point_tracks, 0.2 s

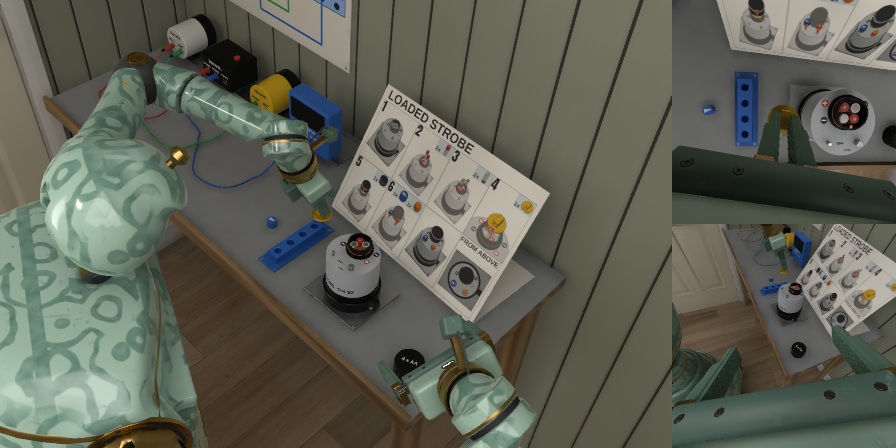R 120 169 1032, -27 -22 94, 86 -49 13, 110. L -29 -33 1442, 27 52 81, 55 61 -58, 11. Base. Camera 1186, 1 -69 -72
0: (459.4, 383.2, 0.920)
1: (382.1, 371.0, 1.024)
2: (462.3, 322.1, 1.041)
10: (300.4, 169.5, 1.346)
11: (324.0, 210.7, 1.434)
12: (315.4, 201.2, 1.451)
base: (0.000, 0.000, 0.000)

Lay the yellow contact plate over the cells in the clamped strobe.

0: (459.3, 383.3, 0.920)
1: (382.0, 371.0, 1.024)
2: (462.2, 322.1, 1.040)
10: (323.3, 177.9, 1.314)
11: (343.2, 216.6, 1.407)
12: (336.5, 210.6, 1.418)
